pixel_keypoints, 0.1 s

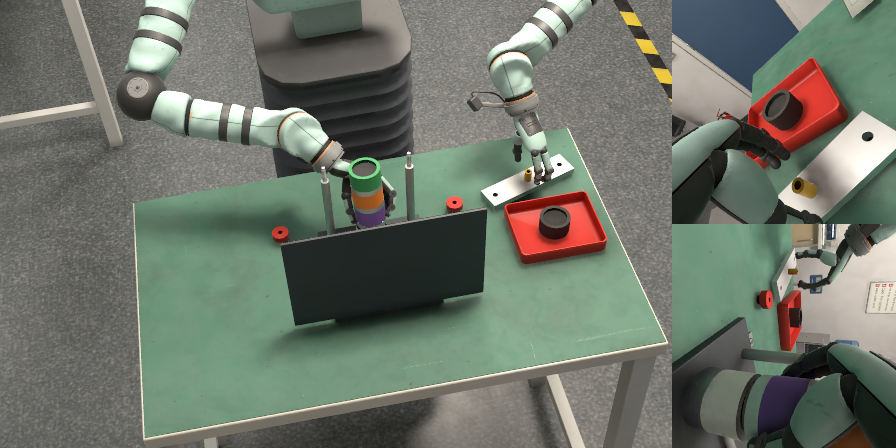R 64 -19 1877, 23 97 13, 97 -23 -1, 48, tips 12 7 104, 18 68 105, 4 68 105. L 369 -108 1971, 8 66 75, -48 -63 61, 56, tips 13 -5 105, 18 -74 106, 4 -74 105. Base. Camera 1479, -8 -66 -75

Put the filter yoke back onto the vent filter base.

R519388500520489500548478500t501524497i499485498m500492499 L693354505678402505702440504t500500500i500500500m500499500 B500500500
